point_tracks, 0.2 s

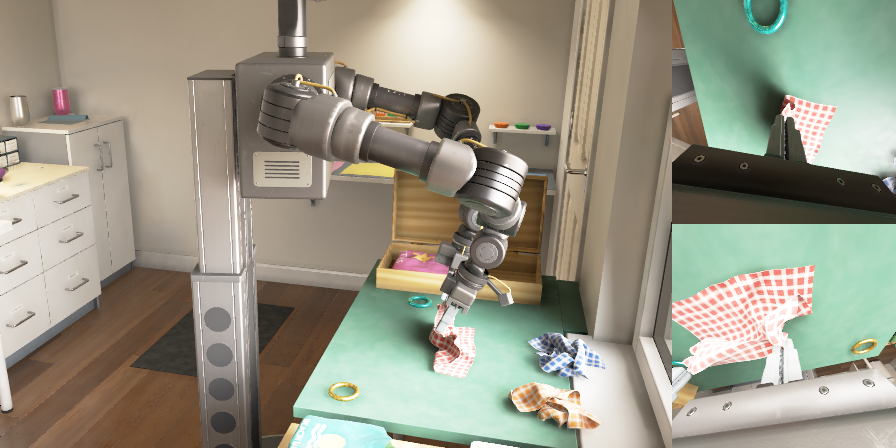R 232 222 1458, -40 83 39, -28 29 -91, 2. L 267 172 1612, -30 93 21, 93 33 -17, 2. Base. Camera 742, 1 -95 -31
0: (467.5, 280.8, 1.412)
1: (442.2, 322.8, 1.469)
2: (440.8, 327.2, 1.448)
10: (462.7, 248.3, 1.586)
11: (450.3, 295.9, 1.610)
12: (441.7, 292.8, 1.614)
base: (0.000, 0.000, 0.000)

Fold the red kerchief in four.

0: (479.8, 289.0, 1.409)
1: (450.3, 328.6, 1.466)
2: (449.0, 333.3, 1.445)
10: (472.2, 253.9, 1.587)
11: (457.9, 301.3, 1.608)
12: (448.7, 297.5, 1.612)
